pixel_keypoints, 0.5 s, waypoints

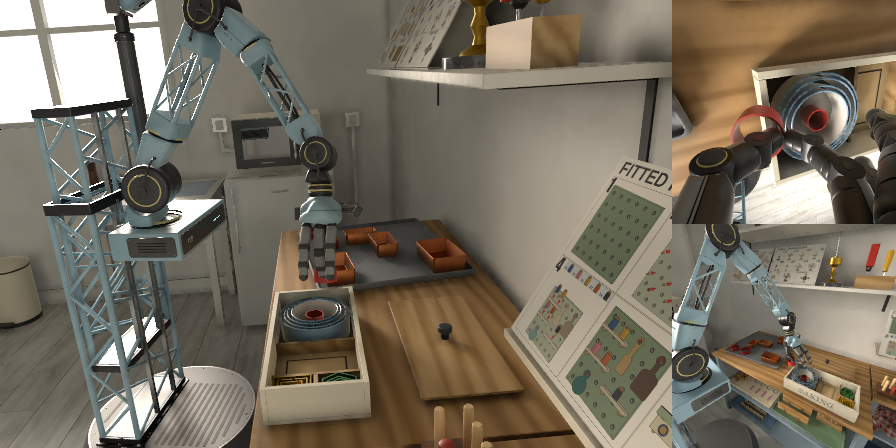R -32 108 1238, 3 100 0, -12 1 -99, 0, tips 0 -12 175, 30 95 176, 0 8 177, -30 95 176. Camera 604, -6 -95 -30

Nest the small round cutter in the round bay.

R474509425475587417471588416t500510496i500500500m500483492r500500500
